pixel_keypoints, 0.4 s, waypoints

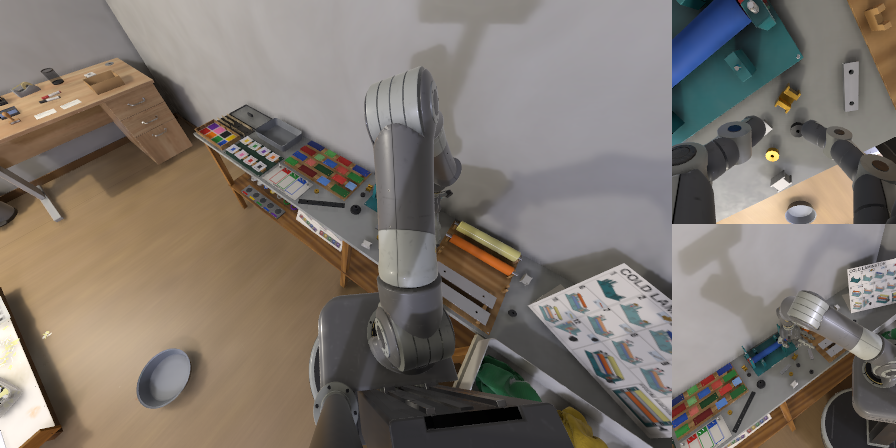R 324 -17 922, -1 53 85, 23 82 -52, 33, tips 0 -30 176, 30 125 157, 0 27 178, -30 124 157. Base. Camera 897, 0 -54 -84

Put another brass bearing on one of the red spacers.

R581477539572493538574511531t500500500i500500499m500501500r500499500 B500500500
